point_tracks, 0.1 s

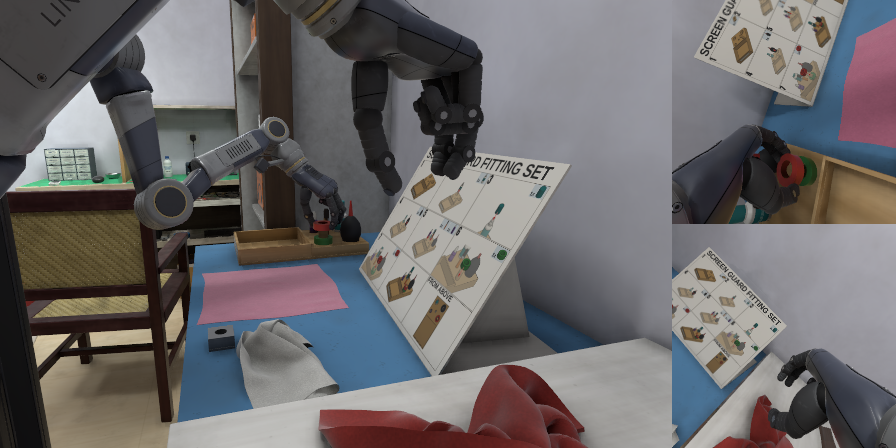R 70 -46 355, 18 93 31, 87 -30 38, 40, tips 15 19 124, 24 74 125, 6 74 125, -10 40 66, -21 39 59. L -33 -5 1031, 10 89 44, -92 -9 39, 39, tips 15 -21 124, 24 -75 126, 6 -74 125, -10 -43 56, -22 -42 51. Base. Camera 310, 0 -97 -23
0: (399.3, 11.2, 0.318)
1: (388.9, 177.2, 0.344)
2: (446.3, 159.3, 0.367)
3: (0.015, 0.019, 0.124)
4: (0.024, 0.074, 0.125)
5: (0.006, 0.074, 0.125)
6: (-0.010, 0.040, 0.066)
7: (-0.021, 0.039, 0.059)
10: (315.6, 174.1, 0.978)
11: (310.5, 219.9, 1.042)
12: (332.7, 222.1, 1.019)
13: (0.015, -0.021, 0.124)
14: (0.024, -0.075, 0.126)
15: (0.006, -0.074, 0.125)
16: (-0.010, -0.043, 0.056)
17: (-0.022, -0.042, 0.051)
base: (0.000, 0.000, 0.000)

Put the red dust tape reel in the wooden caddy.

0: (399.2, 11.2, 0.318)
1: (388.7, 177.2, 0.344)
2: (446.3, 159.3, 0.367)
4: (0.024, 0.073, 0.125)
10: (315.7, 176.5, 0.979)
11: (313.4, 222.3, 1.040)
12: (329.9, 224.0, 1.023)
13: (0.016, -0.031, 0.122)
14: (0.023, -0.069, 0.125)
15: (0.006, -0.069, 0.124)
